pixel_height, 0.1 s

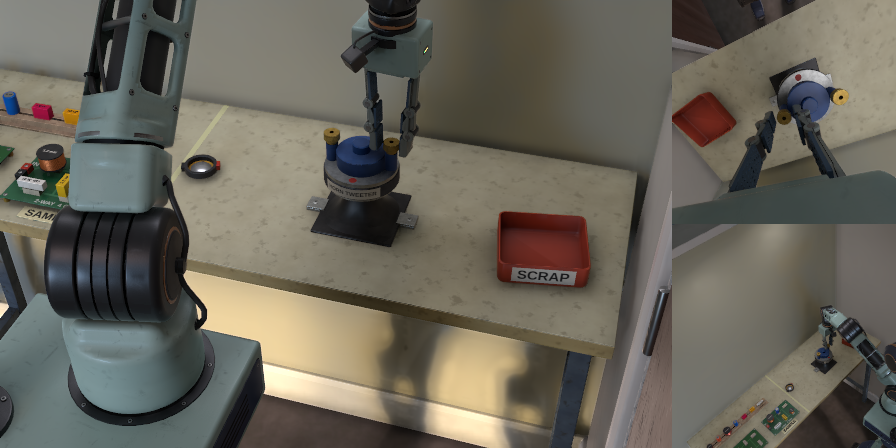R 60 788 1124, 0 100 0, -91 0 42, 33. Base. Camera 944, -2 64 76, 100 2 0

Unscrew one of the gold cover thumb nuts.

R390136156500500500482 B500500500
